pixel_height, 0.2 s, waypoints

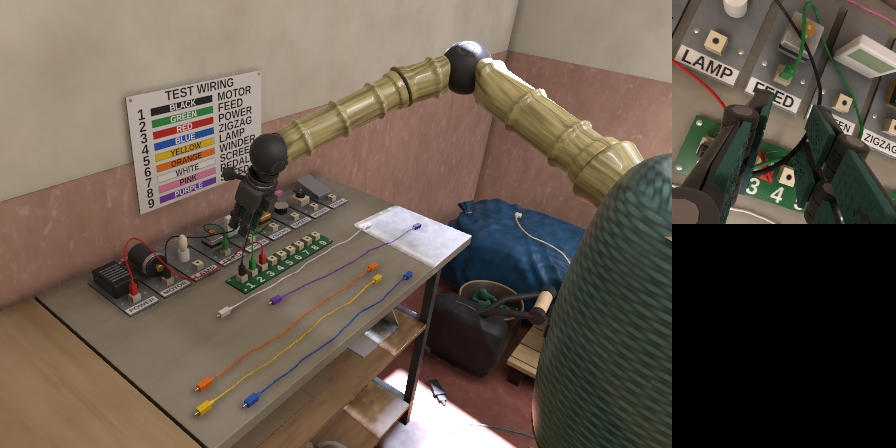R -174 643 1107, -29 91 30, 52 -12 85, 28. Base. Camera 773, 4 50 87, 100 -7 0

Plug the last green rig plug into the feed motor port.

R251213153502489484499 B500500500
